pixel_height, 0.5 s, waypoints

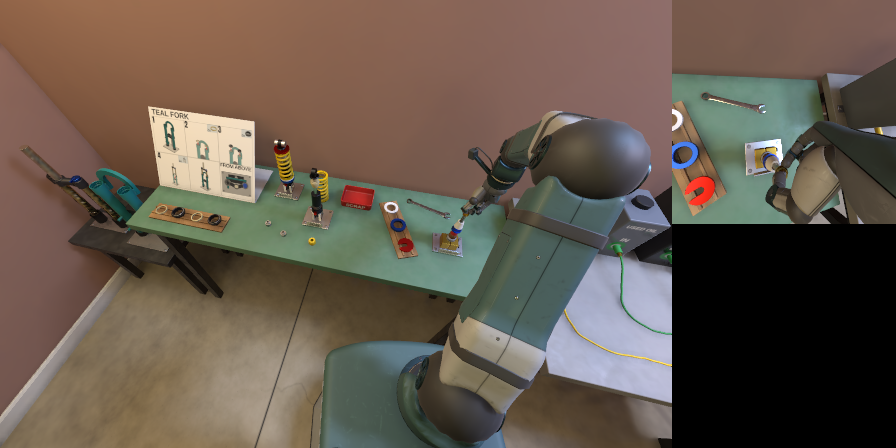R 386 628 502, -53 80 -29, 70 60 38, 4, tips 20 33 107, 18 58 107, 6 45 63. Base. Camera 798, 0 80 60, 100 0 0

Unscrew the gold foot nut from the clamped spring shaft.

R466215170500367500496t497507495i501493497m500500500 B500500500
